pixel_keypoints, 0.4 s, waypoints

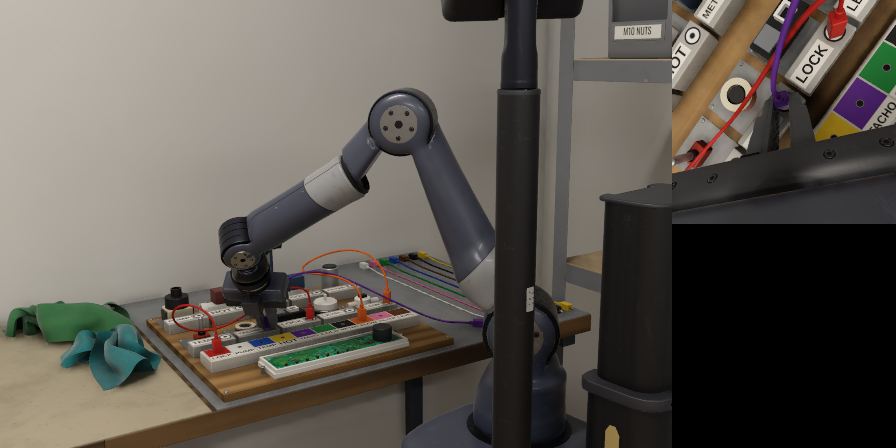R -128 179 1474, 13 66 74, 98 2 -19, 13. Base. Camera 547, -3 -98 -22

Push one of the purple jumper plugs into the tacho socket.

R417583501420642501442643500 B500500500
